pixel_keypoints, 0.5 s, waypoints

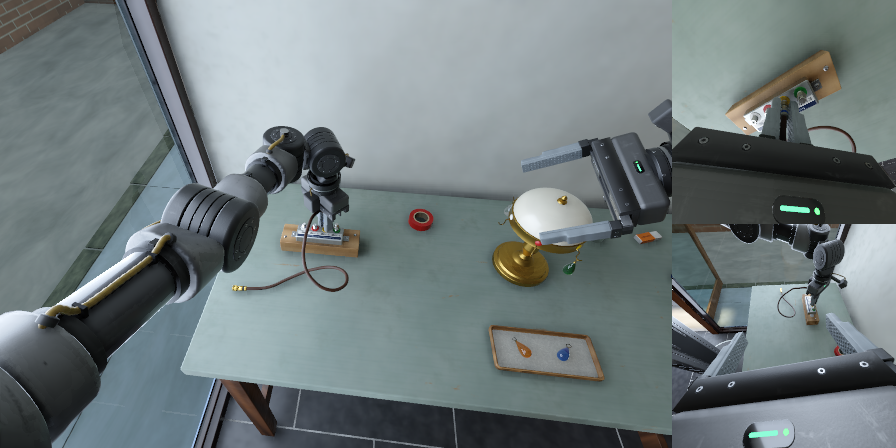R 283 -35 493, -86 21 47, 6 -87 49, 110. L -25 -1 838, 0 65 76, 63 59 -51, 11. Camera 710, 0 -65 -76

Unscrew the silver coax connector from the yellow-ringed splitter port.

R812426499 L487443501494498512484499490
